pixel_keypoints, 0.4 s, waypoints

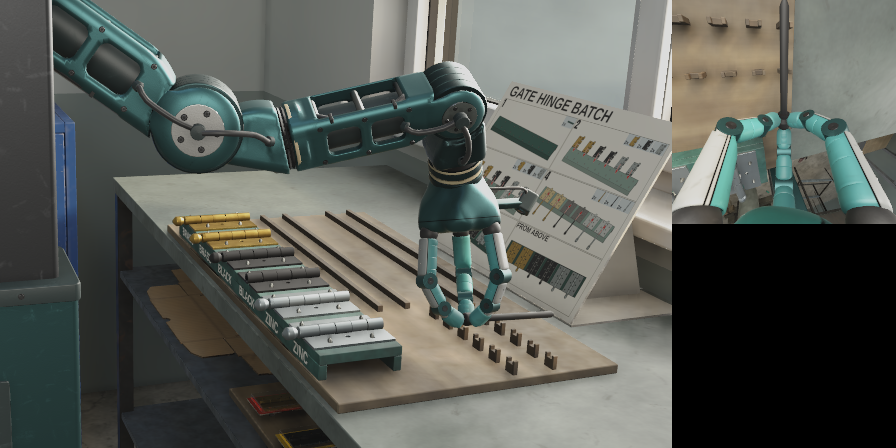R 146 100 1154, 7 100 0, -13 1 -99, 9, tips 0 -13 151, 11 6 151, -11 6 151. Base. Camera 476, 5 -96 -26

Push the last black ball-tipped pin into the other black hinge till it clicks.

R545456519552607532549616517t500528481i466480469m534480470 B500500500
